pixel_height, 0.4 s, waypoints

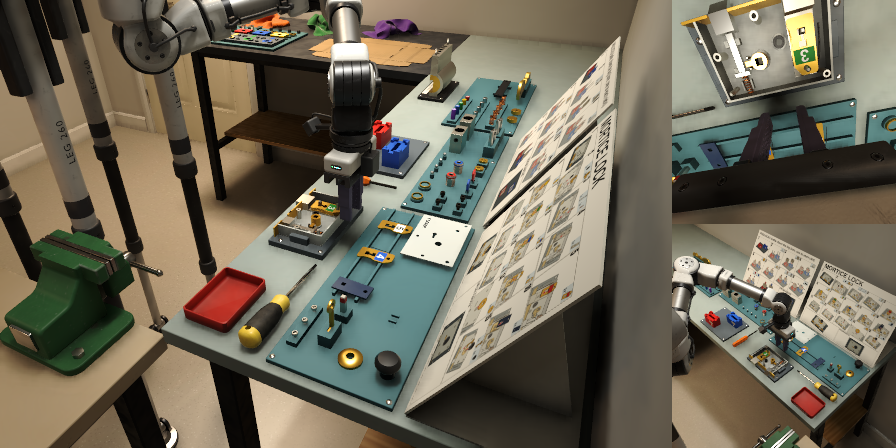R 18 475 753, 0 100 0, 44 0 90, 31. Camera 529, -1 56 83, 100 2 0

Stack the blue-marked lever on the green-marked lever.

R376236042500500500500
